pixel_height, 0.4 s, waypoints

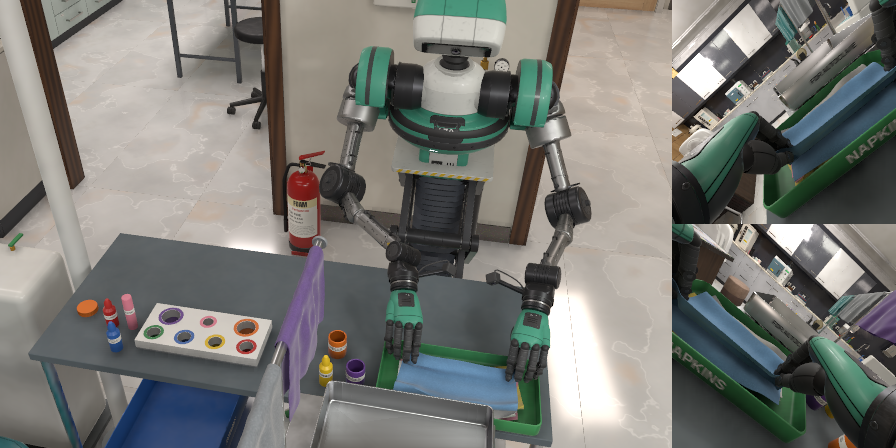R 168 1070 991, -1 90 -43, -2 -43 -90, 0, tips 15 43 126, 22 52 126, 4 52 127, -13 47 122, -28 49 109. L 378 1075 945, -15 90 -41, 33 43 84, 0, tips 16 -42 125, 23 -54 127, 5 -48 125, -13 -47 122, -28 -49 109. Base. Camera 1115, 0 59 81, 100 -1 0

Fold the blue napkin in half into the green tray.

R410354049503500500500t500498499i498503500m500500498r500506500l500506500 L513372046504501499500t498504499i498497499m499491500r500492500l500493500 B500500500
